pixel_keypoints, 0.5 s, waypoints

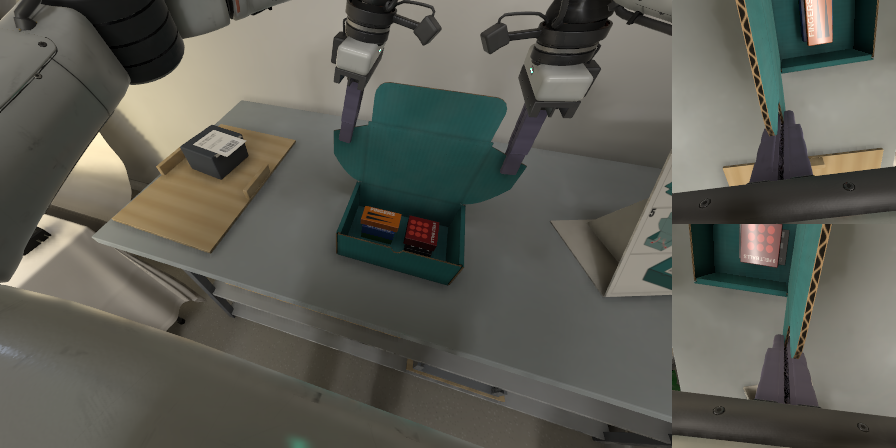R 306 -104 449, 13 66 74, 32 -74 60, 2. L 21 -179 506, -14 59 80, -31 74 -60, 2. Base. Head 17 52. Camera 485, 0 -62 -79

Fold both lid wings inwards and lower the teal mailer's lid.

R702311483668420491670412481 L523273486510374489510367483 B500500500 E499500
